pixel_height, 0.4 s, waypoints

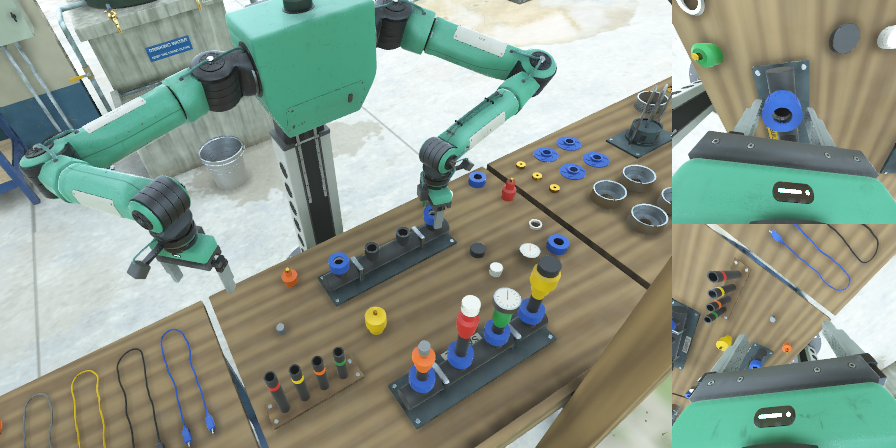R -333 663 507, 0 100 0, -96 0 29, 110. L 176 881 848, -1 100 0, 20 0 -98, 63. Base. Camera 983, -8 72 69, 99 11 0

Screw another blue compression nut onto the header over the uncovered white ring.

R202279321 L432214103499471501485 B500500500
